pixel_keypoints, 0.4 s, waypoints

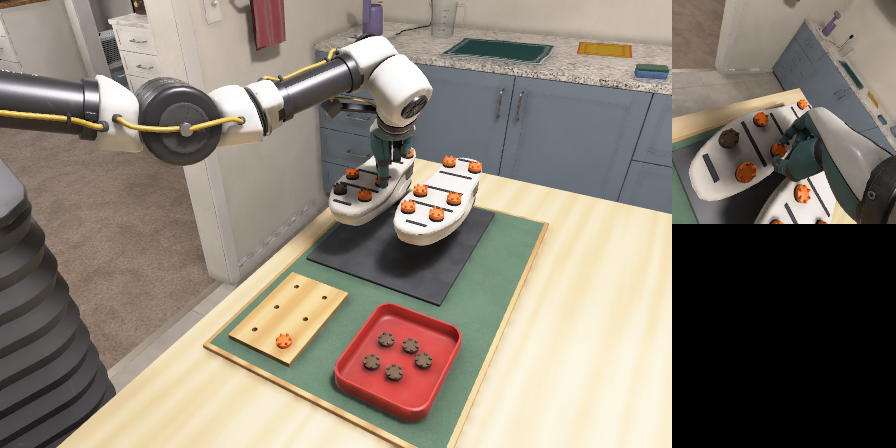R 85 -89 895, 4 83 56, -1 -56 83, 11, tips 15 28 124, 15 65 125, 6 44 74, -10 40 66, -22 39 59. Base. Camera 1445, -4 -83 -56

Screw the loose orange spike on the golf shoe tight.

R546335500544431506545424495t502516495i503483494m500500497r500500497l501500497 B500500500
